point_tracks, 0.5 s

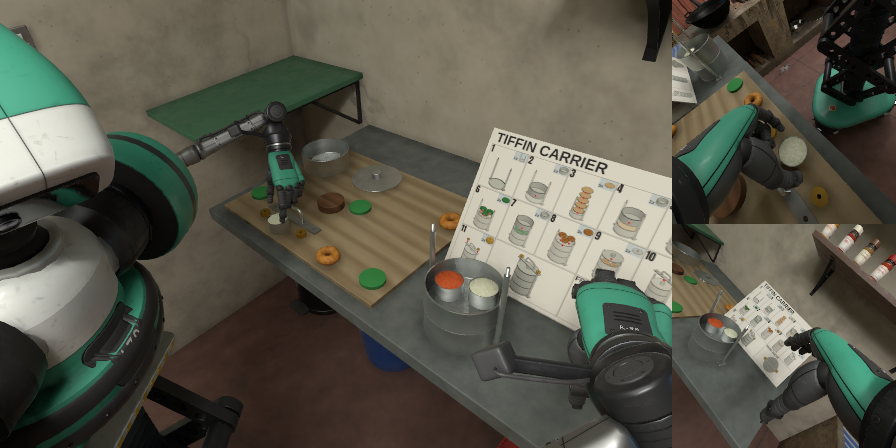R 264 128 498, 23 50 83, 30 -85 43, 96, tips 15 -12 123, 21 106 124, 4 106 125, -13 107 122, -28 104 102. L -145 -39 1126, -17 80 58, -45 -58 67, 46, tips 15 -5 124, 15 -88 126, 6 -43 74, -10 -40 66, -21 -39 60. Base. Camera 706, -10 -79 -60
0: (609.2, 301.5, 0.398)
1: (576.6, 396.4, 0.473)
2: (583.9, 292.4, 0.523)
3: (0.015, -0.012, 0.123)
4: (0.021, 0.106, 0.124)
5: (0.004, 0.106, 0.125)
6: (-0.013, 0.107, 0.122)
7: (-0.028, 0.104, 0.102)
10: (280.6, 164.1, 1.057)
11: (270.6, 199.7, 1.148)
12: (280.4, 214.8, 1.104)
13: (0.015, -0.005, 0.124)
14: (0.015, -0.088, 0.126)
15: (0.006, -0.043, 0.074)
16: (-0.010, -0.040, 0.066)
17: (-0.021, -0.039, 0.060)
base: (0.000, 0.000, 0.000)

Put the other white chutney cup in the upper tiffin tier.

0: (609.3, 301.5, 0.399)
1: (576.7, 396.4, 0.473)
2: (583.9, 292.4, 0.523)
10: (282.6, 175.1, 1.075)
11: (272.6, 209.3, 1.166)
12: (282.3, 224.4, 1.122)
13: (0.015, -0.006, 0.124)
15: (0.006, -0.044, 0.074)
